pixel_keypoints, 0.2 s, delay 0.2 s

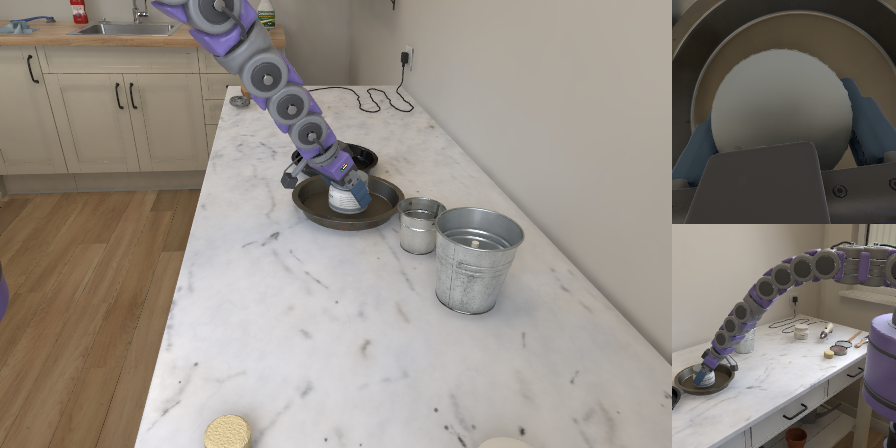R 30 -68 1039, 42 55 72, 63 40 -67, 82. Base. Camera 487, 3 -87 -49

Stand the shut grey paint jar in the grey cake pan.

R489398499496439503531466496 B500500500
